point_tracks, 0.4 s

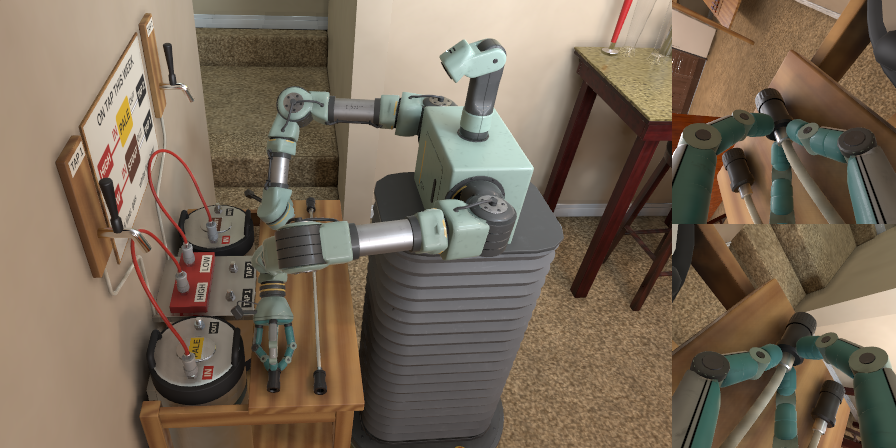R -175 -49 1669, -8 -7 99, 86 -50 3, 14, tips 0 -11 144, 19 9 145, -11 8 145. L -137 312 1223, 6 96 -27, -91 16 39, 13, tips 0 11 145, 18 -8 145, -10 -8 146. Base. Camera 1045, 4 -78 -63
0: (276.0, 208.7, 1.550)
1: (272.2, 209.8, 1.669)
2: (282.1, 204.0, 1.670)
3: (0.000, -0.011, 0.144)
4: (0.019, 0.009, 0.145)
5: (-0.011, 0.008, 0.145)
10: (272.1, 309.5, 1.256)
11: (267.0, 364.2, 1.230)
12: (279.9, 363.2, 1.217)
13: (0.000, 0.011, 0.145)
14: (0.018, -0.008, 0.145)
15: (-0.010, -0.008, 0.146)
base: (0.000, 0.000, 0.000)

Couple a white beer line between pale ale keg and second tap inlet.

0: (272.0, 186.3, 1.506)
1: (271.7, 195.7, 1.624)
2: (278.1, 193.2, 1.625)
3: (0.000, 0.001, 0.137)
4: (-0.001, 0.000, 0.135)
5: (0.006, -0.003, 0.133)
10: (263.7, 291.5, 1.195)
11: (262.7, 347.7, 1.188)
12: (271.8, 347.3, 1.184)
13: (0.000, -0.003, 0.138)
14: (-0.001, 0.001, 0.136)
15: (0.007, 0.005, 0.134)
